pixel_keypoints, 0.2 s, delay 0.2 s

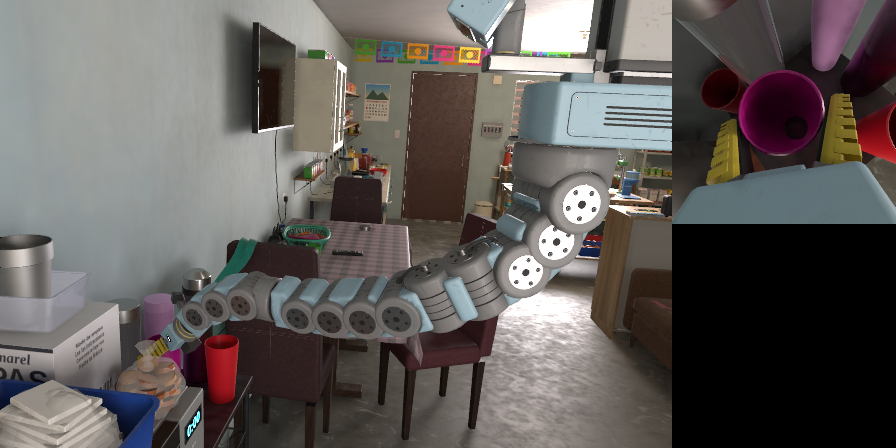R -422 318 1271, -60 60 53, 56 -16 81, 92. Base. Camera 1629, 5 -97 -22

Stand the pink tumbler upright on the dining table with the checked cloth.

R349659502308708502345683501 B500500500
